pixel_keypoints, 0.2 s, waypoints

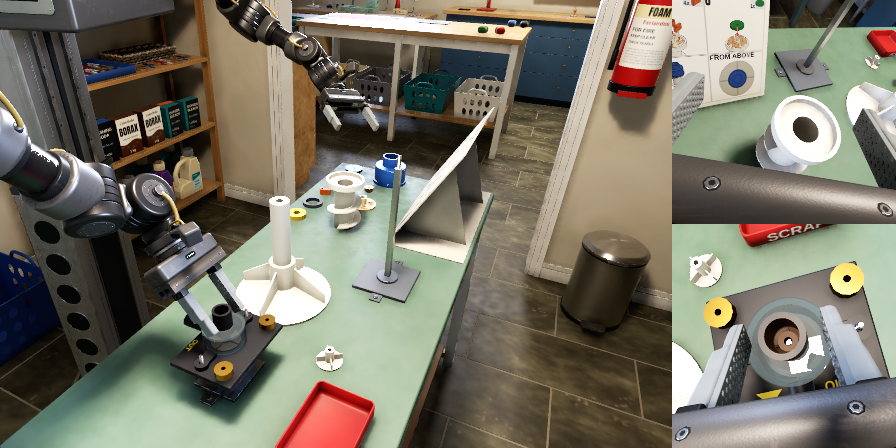R -176 143 704, 54 83 15, -46 44 -77, 52. L 53 -256 1172, 41 78 -48, -83 10 -54, 110. Base. Camera 1356, 2 -86 -51

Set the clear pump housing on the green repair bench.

R341541499396624485377649515 L500307500 B500500500
